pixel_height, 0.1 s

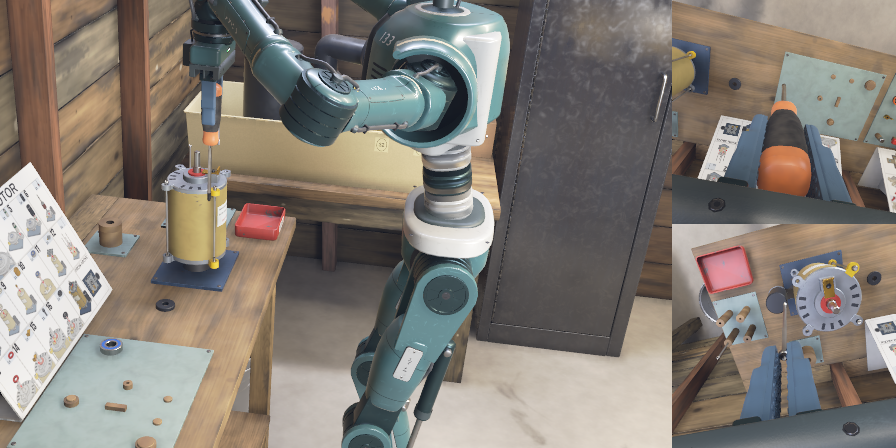R -200 484 1719, 0 100 1, -11 1 -99, 7. L -167 462 1338, -2 100 0, -12 0 -99, 29. Base. Camera 921, 3 43 90, 100 -7 0

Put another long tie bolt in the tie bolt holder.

R206053438500500500493 L210112458500500500472 B500500500
